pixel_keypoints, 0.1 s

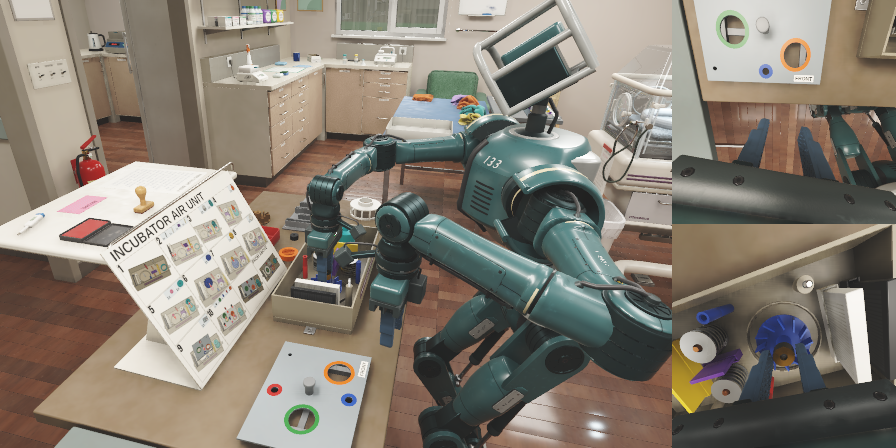R -26 113 1016, -2 89 45, -32 42 -85, 30. L 92 176 710, -1 89 46, 42 -41 81, 37. Base. Camera 630, 2 -89 -45

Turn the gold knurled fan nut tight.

R489503500487562501490579499 L560566500 B500500500
